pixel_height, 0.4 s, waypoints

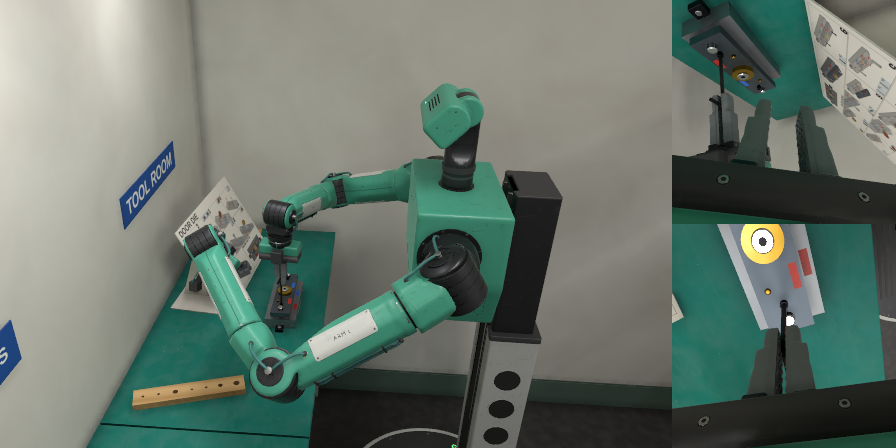R -133 925 1417, 0 100 1, 98 0 -18, 4. L -258 843 1330, 16 75 64, -82 -27 51, 22. Base. Camera 1071, 1 46 89, 100 -3 0

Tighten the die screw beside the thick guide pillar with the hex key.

R280276153499425500496 L230269228 B500500500
